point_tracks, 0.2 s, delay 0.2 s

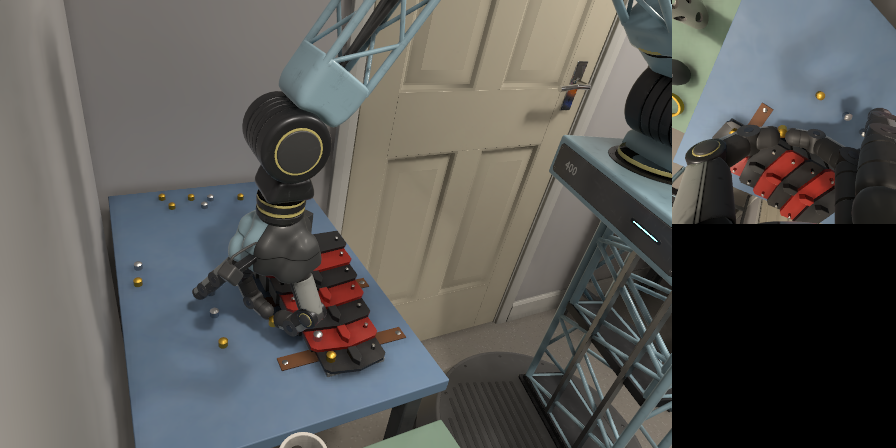R -90 134 683, -12 84 54, -82 -39 42, 6, tips 0 -17 158, 30 113 167, 0 12 160, -30 113 166. Camera 555, 11 -83 -54
0: (276.6, 249.2, 0.619)
1: (278.5, 321.4, 0.678)
2: (264.8, 312.9, 0.689)
3: (0.000, -0.017, 0.158)
4: (0.030, 0.113, 0.167)
5: (0.000, 0.012, 0.160)
6: (-0.030, 0.113, 0.166)

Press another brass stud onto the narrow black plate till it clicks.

0: (309.1, 236.4, 0.654)
1: (308.2, 303.7, 0.717)
2: (295.4, 300.5, 0.719)
3: (0.000, -0.010, 0.154)
4: (0.030, 0.111, 0.168)
5: (0.000, 0.000, 0.154)
6: (-0.030, 0.104, 0.172)
